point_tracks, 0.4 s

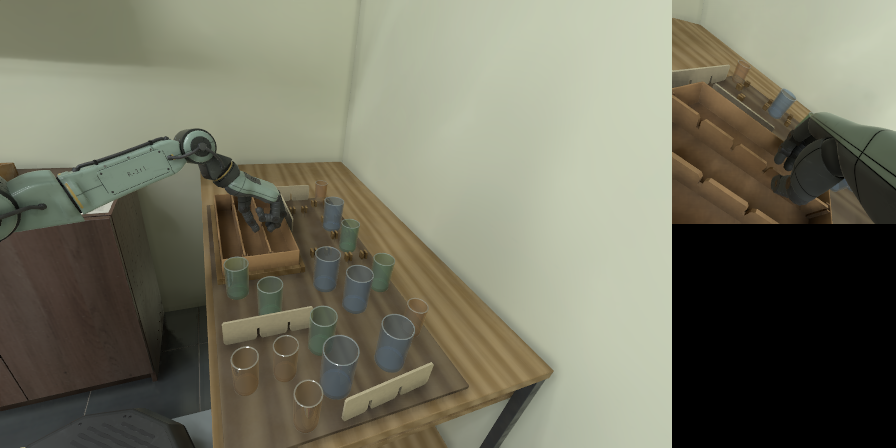R -192 2 855, -3 84 54, 93 -17 32, 17, tips 19 38 149, 30 73 150, 8 74 150, -13 48 79. Base. Camera 1331, 10 -86 -50
0: (257.2, 182.0, 0.790)
1: (254.6, 224.9, 0.849)
2: (268.7, 222.5, 0.860)
3: (0.019, 0.038, 0.149)
4: (0.030, 0.073, 0.150)
5: (0.008, 0.074, 0.150)
6: (-0.013, 0.048, 0.079)
base: (0.000, 0.000, 0.000)

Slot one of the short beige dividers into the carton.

0: (256.9, 164.4, 0.767)
1: (254.3, 209.7, 0.826)
2: (268.7, 207.5, 0.838)
6: (-0.013, 0.048, 0.080)
